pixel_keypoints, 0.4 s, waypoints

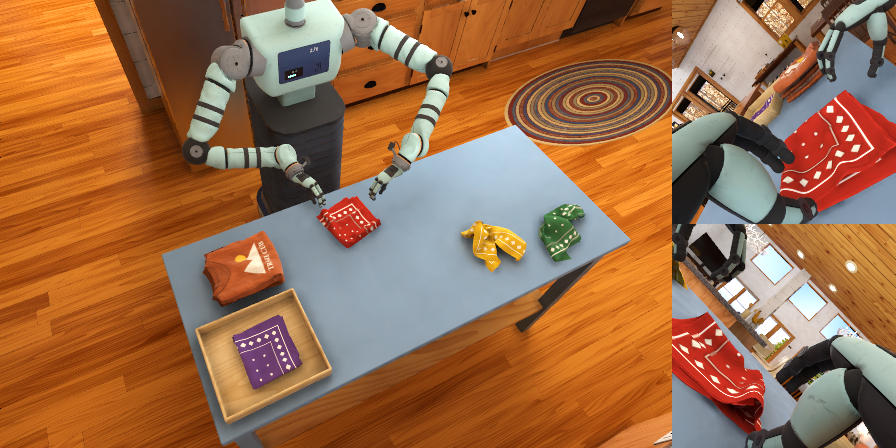R -61 -75 1522, 38 87 32, 47 12 -88, 49, tips 12 8 104, 18 71 105, 3 70 105. L 138 -101 1504, -27 72 64, 64 -36 67, 35, tips 13 -16 104, 18 -63 105, 3 -64 105. Base. Camera 2098, 3 -57 -82

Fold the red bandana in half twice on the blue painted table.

R467418500478465497485467503t500500500i500500500m500500500 L548430543532471528522469519t500501500i501499500m500501500 B500500500
